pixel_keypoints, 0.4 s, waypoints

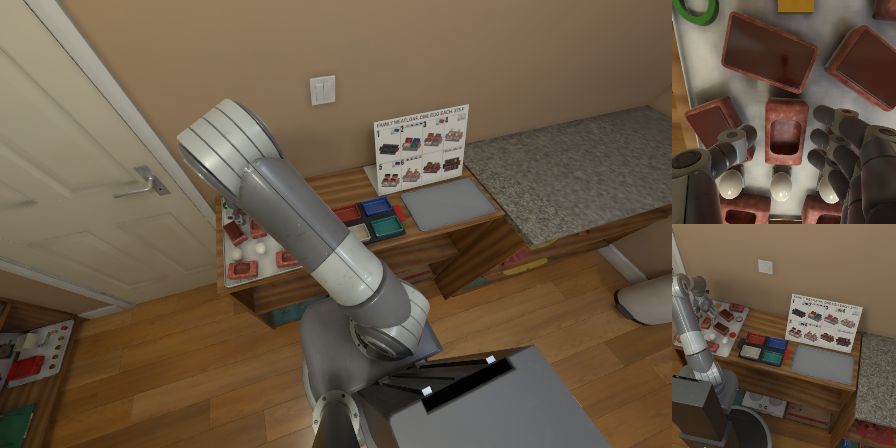R -314 -23 885, 0 55 84, 95 -25 16, 63, tips 0 -45 176, 30 42 178, 0 42 178, -30 42 178. Base. Camera 789, 0 -55 -84

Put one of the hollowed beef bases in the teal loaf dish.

R409465518410496517428490515t500500500i500500500m500500500r500500500 B500500501
